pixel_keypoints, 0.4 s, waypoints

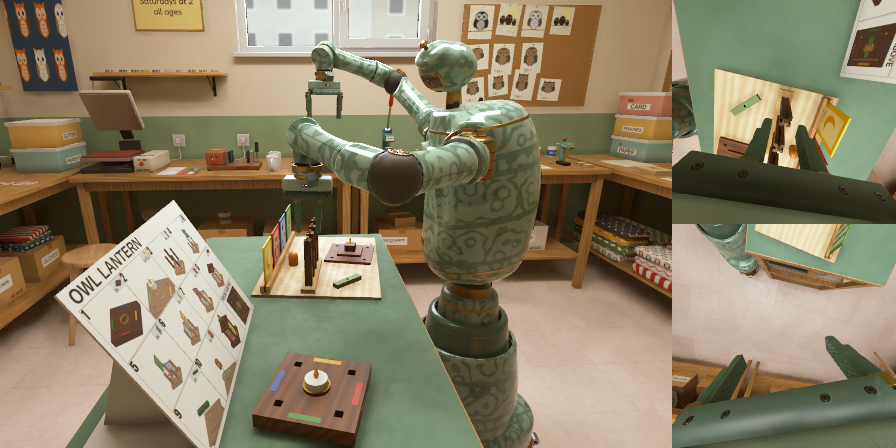R -43 -399 1491, -1 95 30, -88 14 -46, 110. L -65 7 965, 0 95 32, -100 -2 5, 34. Base. Camera 481, 0 -95 -31

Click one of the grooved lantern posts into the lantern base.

R487286500 L470470524461541522482541522 B500500500
